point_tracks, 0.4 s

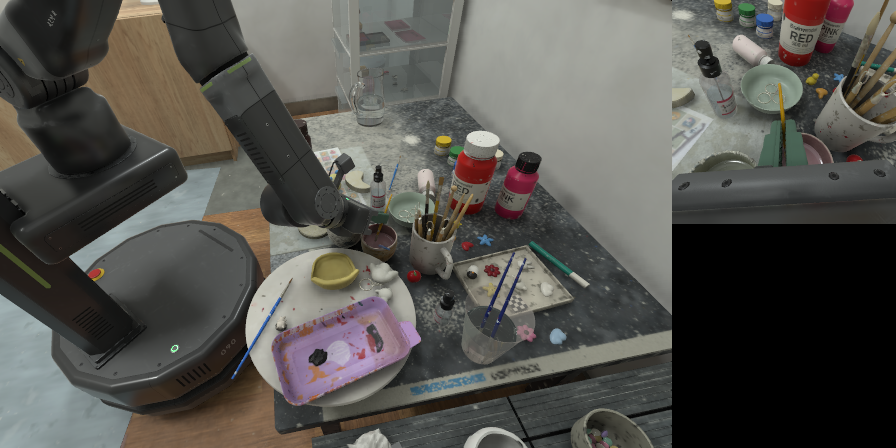R 92 -15 668, 75 9 66, 59 36 -72, 4. Camera 548, -7 -70 -71
0: (336.2, 209.4, 0.589)
1: (375.5, 214.0, 0.676)
2: (383.5, 218.0, 0.659)

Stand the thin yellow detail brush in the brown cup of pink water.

0: (335.8, 209.8, 0.589)
1: (371.6, 212.6, 0.685)
2: (386.9, 220.3, 0.652)
